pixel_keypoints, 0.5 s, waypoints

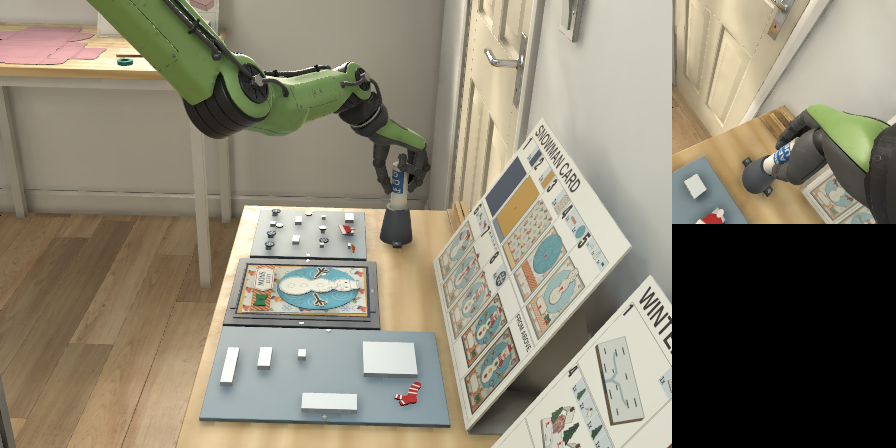R 111 -70 1364, 4 89 46, 93 -20 31, 22, tips 15 27 124, 24 62 125, 6 64 126, -10 42 58. Base. Camera 645, 2 -89 -45

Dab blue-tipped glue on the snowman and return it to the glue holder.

R561351503555450504567445501t500508499i500499500m500494498r500499500
